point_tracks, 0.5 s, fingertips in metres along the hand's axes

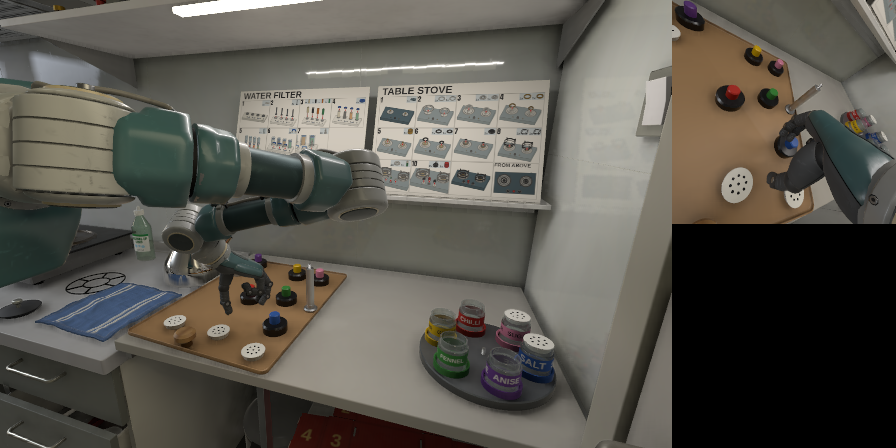R -203 176 733, 0 97 26, 76 -17 62, 59, tips 15 10 125, 24 84 125, 6 83 126, -10 40 66, -21 39 59. Base. Camera 1303, 0 -96 -27
0: (240.0, 251.2, 0.701)
1: (226.9, 307.6, 0.708)
2: (260.0, 296.4, 0.757)
3 thumb: (0.015, 0.010, 0.125)
4 index: (0.024, 0.084, 0.125)
5 middle: (0.006, 0.083, 0.126)
6 ring: (-0.010, 0.040, 0.066)
7 little: (-0.021, 0.039, 0.059)
base: (0.000, 0.000, 0.000)

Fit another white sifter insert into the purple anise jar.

0: (184.8, 255.4, 0.721)
1: (172.6, 310.8, 0.725)
2: (207.3, 298.6, 0.780)
4 index: (0.024, 0.083, 0.126)
6 ring: (-0.010, 0.040, 0.065)
7 little: (-0.021, 0.039, 0.060)
